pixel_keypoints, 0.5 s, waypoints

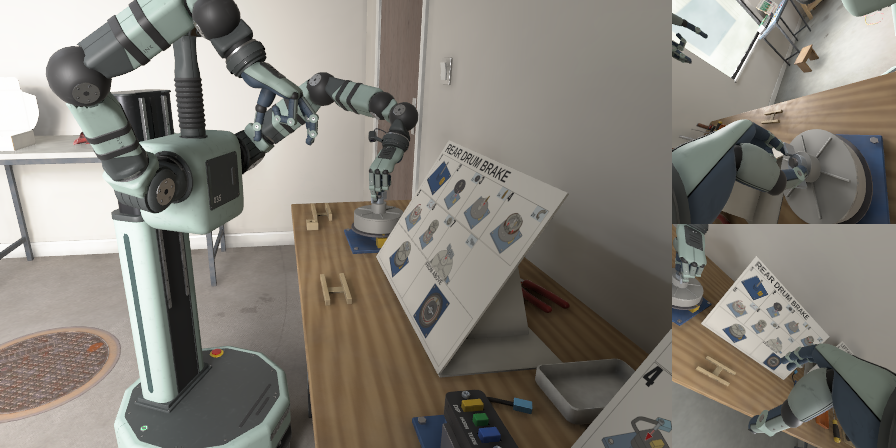R -85 -144 751, -2 94 34, 99 6 -13, 75, tips 13 -5 104, 20 83 105, 5 83 105, -9 34 56. L 104 -69 1104, 0 94 34, 52 -29 80, 13, tips 17 -22 104, 12 -58 105, 6 -36 58, -8 -34 52. Base. Camera 421, 0 -94 -33

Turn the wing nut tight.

R445252501420366500474368501t500500500i500500500r500500499 L543382500543454496540458505t495497499i501506500m500499498r500499498 B500500500
